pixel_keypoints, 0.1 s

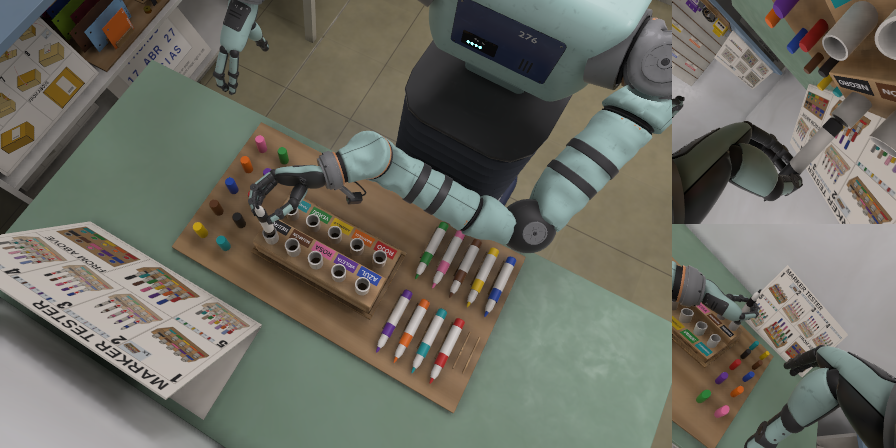R -149 -263 805, 2 34 94, -54 79 -27, 81, tips 13 -10 103, 18 89 104, 3 90 105. L -117 -17 792, -54 80 -26, 84 50 -21, 14, tips 13 -27 104, 17 -53 105, 3 -54 105. Base. Camera 922, -2 -34 -94

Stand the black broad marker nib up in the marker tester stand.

R395185500428234500393297500 L469404509434490511425482507t500493498i500504499m500502499 B500500500
